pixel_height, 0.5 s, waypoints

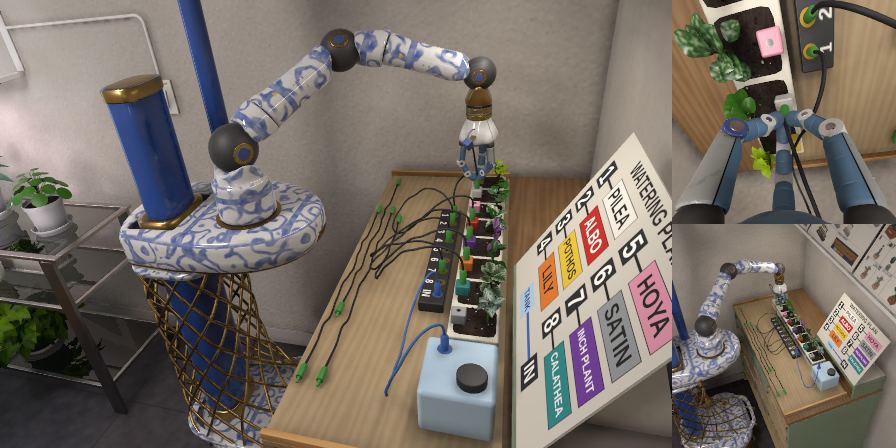R 299 538 1118, 1 100 -2, -51 2 86, 2, tips 0 -9 146, 9 6 146, -7 3 145. Base. Camera 661, -6 50 87, 99 11 0

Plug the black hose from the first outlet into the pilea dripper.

R477173122500500501498t500505498i492496497m506497497 B500500500
